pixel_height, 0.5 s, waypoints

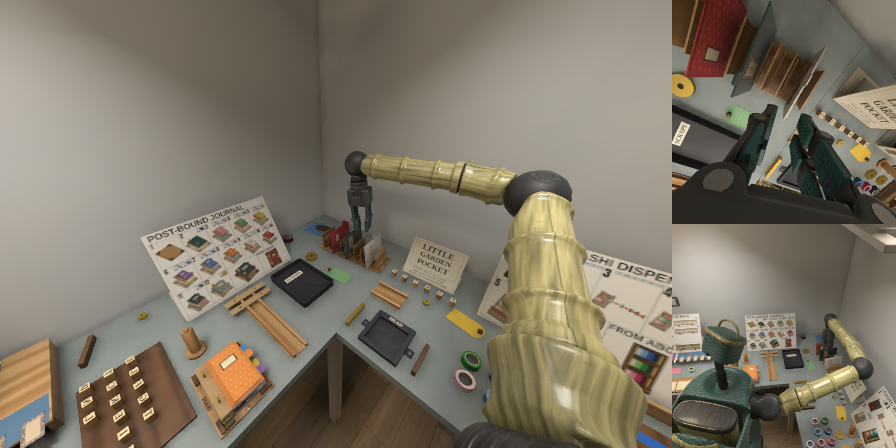R 103 433 748, 13 99 -9, 91 -16 -39, 29. Base. Head -29 30. Camera 634, 0 50 87, 100 0 0

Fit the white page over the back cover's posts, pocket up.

R371225172503523495500 B500500500
